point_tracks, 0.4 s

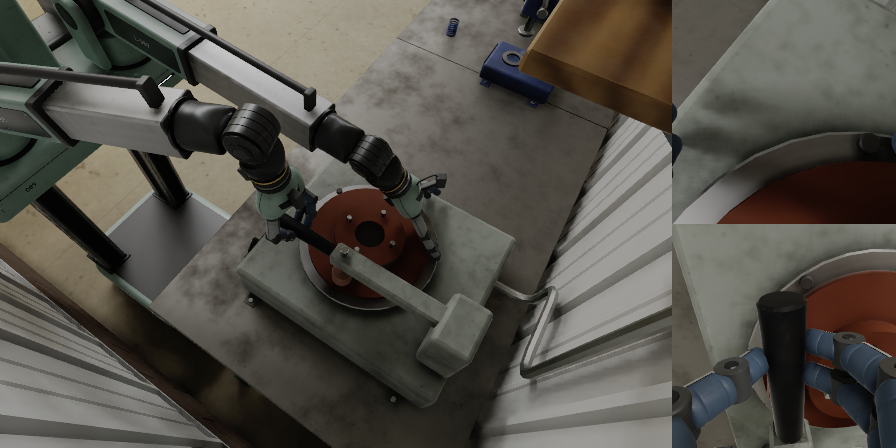R -72 5 743, 15 49 86, 56 -76 34, 18, tips 0 -17 144, 12 19 146, -12 18 146. L 205 -7 873, 60 44 67, -6 86 -51, 126, tips 0 78 144, 12 -74 147, -12 -74 147. Camera 784, 2 -49 -87
0: (276.8, 188.0, 0.641)
1: (288.7, 234.1, 0.737)
2: (301.3, 217.9, 0.750)
3: (0.000, -0.017, 0.144)
4: (0.012, 0.019, 0.146)
5: (-0.012, 0.018, 0.146)
10: (404.6, 191.9, 0.792)
11: (434.4, 250.8, 0.835)
12: (430.0, 191.5, 0.910)
13: (0.000, 0.078, 0.144)
14: (0.012, -0.074, 0.147)
15: (-0.012, -0.074, 0.147)

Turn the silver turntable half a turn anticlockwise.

0: (277.9, 191.4, 0.649)
1: (291.4, 233.1, 0.748)
2: (299.0, 223.4, 0.756)
3: (0.000, 0.012, 0.129)
4: (0.012, -0.006, 0.136)
5: (-0.012, -0.005, 0.136)
10: (404.6, 192.2, 0.799)
11: (432.8, 249.1, 0.847)
12: (429.7, 192.0, 0.915)
13: (0.000, 0.072, 0.147)
